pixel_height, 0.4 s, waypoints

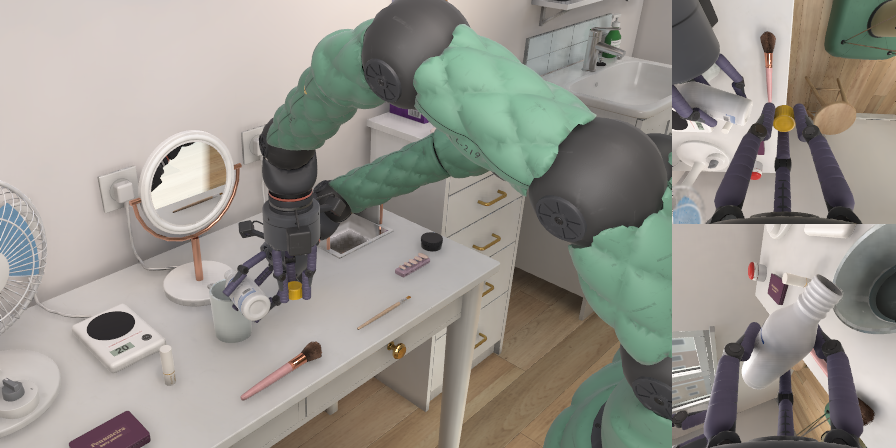R -157 662 921, -62 47 -62, -30 59 75, 60. L -64 590 858, 0 100 -1, 96 0 -27, 26. Camera 787, 0 48 87, 100 0 0

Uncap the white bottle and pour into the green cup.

R241305119512500508494 L293288197500500500493
